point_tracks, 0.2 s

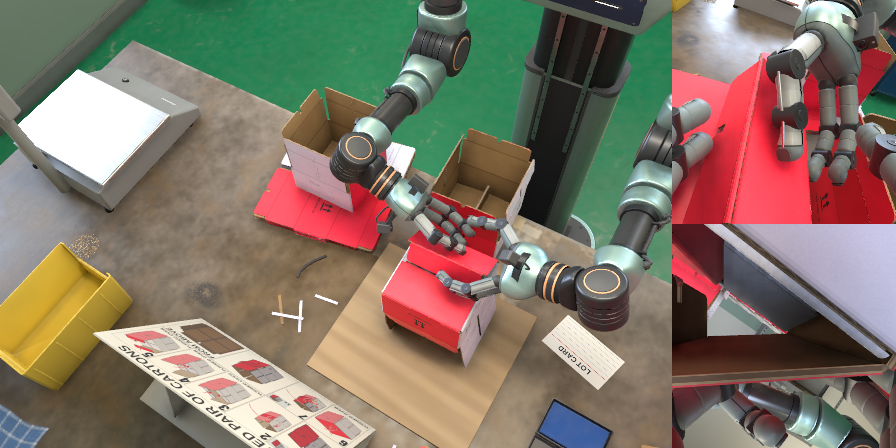R 214 29 1061, 79 61 -5, 32 -35 88, 38, tips 0 -28 145, 12 27 146, -12 27 147. L 208 44 1018, -71 -26 66, 46 -88 15, 90, tips 0 54 146, 12 -52 146, -12 -53 147. Base. Camera 1151, -12 -51 -85
0: (403.8, 197.2, 1.067)
1: (456.7, 246.2, 1.035)
2: (461.6, 233.7, 1.086)
3: (0.000, -0.028, 0.145)
4: (0.012, 0.027, 0.146)
5: (-0.012, 0.027, 0.147)
10: (527.2, 272.3, 0.939)
11: (475.0, 220.7, 1.026)
12: (446.6, 279.5, 1.010)
13: (0.000, 0.054, 0.146)
14: (0.012, -0.052, 0.146)
15: (-0.012, -0.053, 0.147)
base: (0.000, 0.000, 0.000)

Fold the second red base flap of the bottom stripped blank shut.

0: (403.8, 197.2, 1.067)
1: (456.7, 246.2, 1.035)
2: (461.6, 233.6, 1.086)
3: (0.000, -0.029, 0.145)
5: (-0.012, 0.026, 0.147)
10: (527.5, 272.0, 0.941)
11: (475.4, 220.6, 1.028)
12: (447.1, 279.1, 1.012)
14: (0.012, -0.053, 0.146)
